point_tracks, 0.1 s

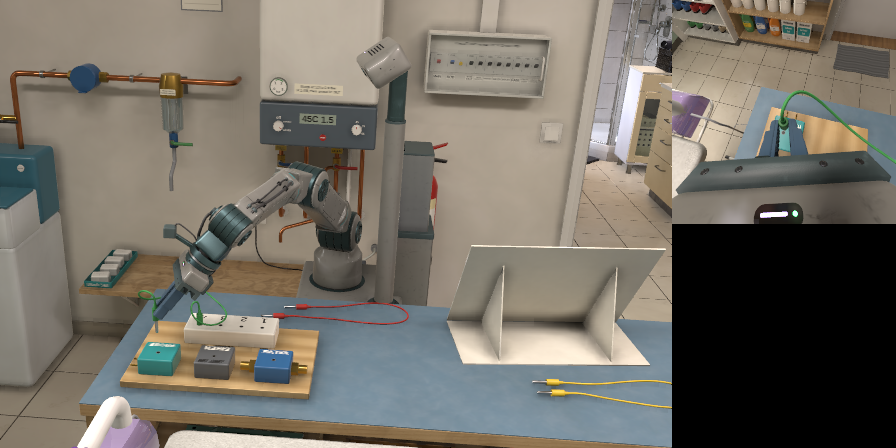R -351 172 1438, -65 75 12, -26 -37 89, 13. Base. Camera 1705, 4 -93 -36
0: (196.9, 264.0, 1.424)
1: (159.9, 312.7, 1.424)
2: (159.2, 305.0, 1.453)
base: (0.000, 0.000, 0.000)

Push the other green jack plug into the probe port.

0: (197.0, 274.9, 1.428)
1: (159.9, 321.9, 1.433)
2: (159.4, 317.1, 1.451)
